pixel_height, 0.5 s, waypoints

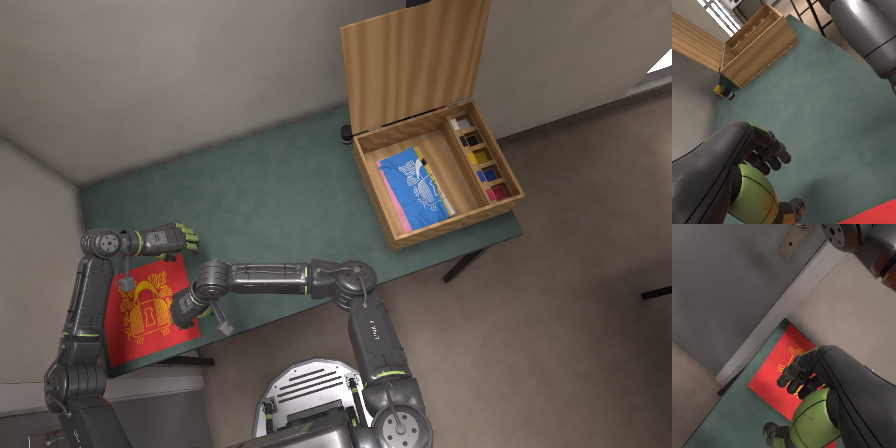R -370 1063 123, 0 100 1, -91 1 -41, 42, tips 15 18 124, 21 75 126, 4 75 125, -13 76 122, -27 78 109. L -434 1065 285, 1 100 0, -92 1 -39, 41, tips 15 -19 124, 21 -75 125, 4 -75 125, -12 -76 121, -27 -78 109. Base. Camera 1194, -3 95 32, 100 3 0

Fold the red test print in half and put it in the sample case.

R180324068501507500501t500500500i500500499m500500500r500500500l500500500 L168262066499507500501t500500500i500500500m500499499l500500500 B500500500
